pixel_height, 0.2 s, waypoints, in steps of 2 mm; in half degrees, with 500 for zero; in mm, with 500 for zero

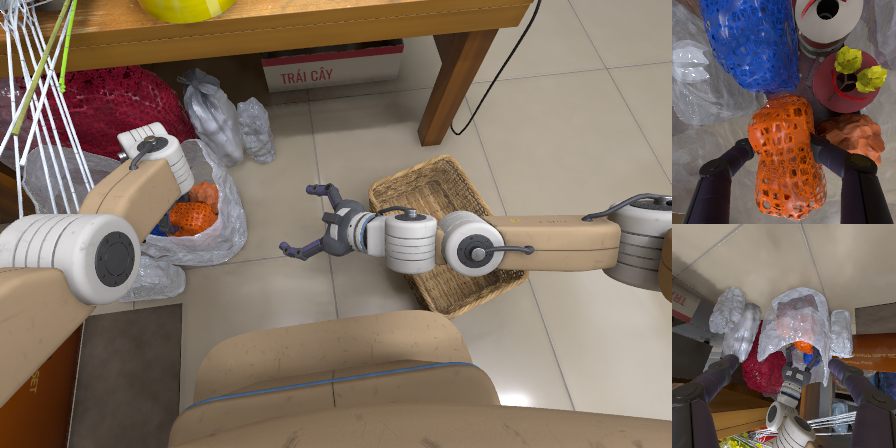R -66 552 222, -69 61 39, -39 13 -91, 98, tips 0 -57 146, 0 57 147. L -350 681 275, -20 97 -13, 15 16 98, 30, tips 0 24 146, 0 -22 147. Camera 845, 0 93 36, 100 0 0

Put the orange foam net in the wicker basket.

R299218146499500500500t500500500i500500500 L173210097500501500487t500500500i500502500
